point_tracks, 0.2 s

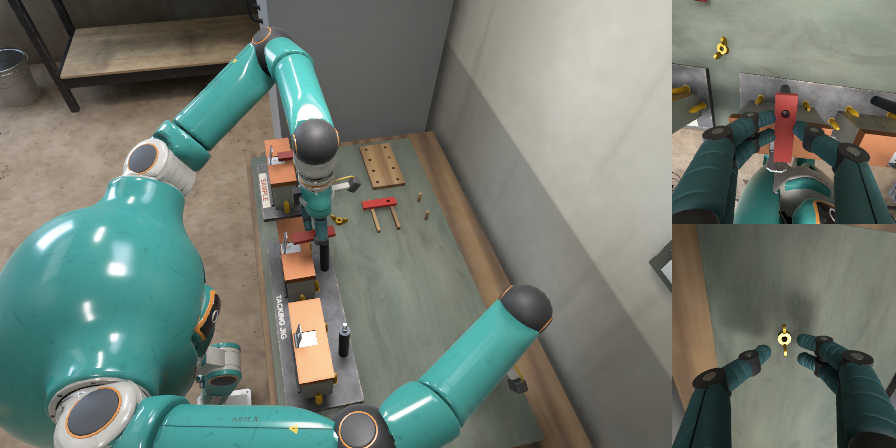R 254 267 804, -6 62 78, -94 22 -25, 28, tips 0 -23 145, 12 22 146, -12 23 146. L -39 16 863, -3 61 79, 27 77 -58, 16, tips 0 18 145, 12 -16 146, -12 -16 146. Base. Camera 854, 1 -61 -79
0: (495.1, 341.0, 0.710)
1: (483.4, 363.3, 0.810)
2: (460.9, 371.3, 0.798)
3: (0.000, -0.023, 0.145)
4: (0.012, 0.022, 0.146)
5: (-0.012, 0.023, 0.146)
10: (314.9, 190.3, 0.769)
11: (317.4, 238.2, 0.853)
12: (313.0, 224.0, 0.874)
13: (0.000, 0.018, 0.145)
14: (0.012, -0.016, 0.146)
15: (-0.012, -0.016, 0.146)
base: (0.000, 0.000, 0.000)

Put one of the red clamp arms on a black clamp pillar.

0: (495.1, 340.9, 0.710)
1: (483.4, 363.3, 0.810)
2: (460.9, 371.3, 0.798)
10: (315.1, 192.6, 0.773)
11: (316.5, 237.0, 0.862)
12: (313.9, 228.6, 0.874)
13: (0.000, -0.002, 0.136)
14: (0.012, 0.000, 0.140)
15: (-0.012, 0.000, 0.140)
